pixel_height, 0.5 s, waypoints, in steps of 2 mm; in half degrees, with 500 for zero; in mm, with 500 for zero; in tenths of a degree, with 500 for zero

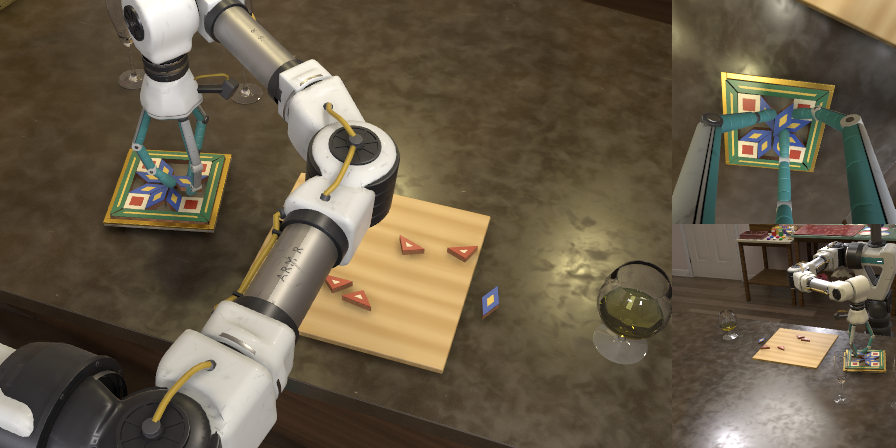R -225 953 1015, 0 100 0, -47 0 -88, 24, tips 0 -18 199, 16 9 199, -16 10 199. Base. Camera 1820, 0 72 70, 100 0 0

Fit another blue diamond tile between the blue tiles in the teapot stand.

R183181432500500500485t500504499i496498498m503498499 B500500500
